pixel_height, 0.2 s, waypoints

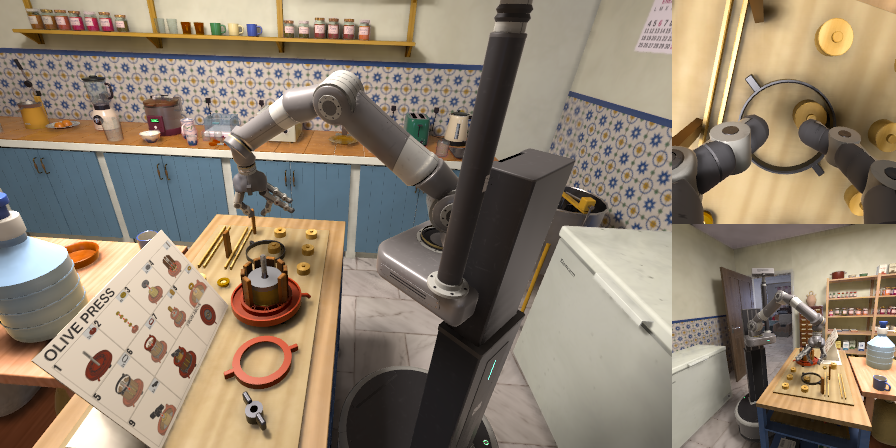R -272 584 1107, 5 98 21, 98 -8 16, 22, tips 0 -24 176, 30 122 159, 0 22 178, -30 125 157. Base. Camera 758, 1 49 87, 100 -3 0

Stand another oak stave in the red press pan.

R253206168511490503500t500500500i500503497m500500500r500500500 B500500500
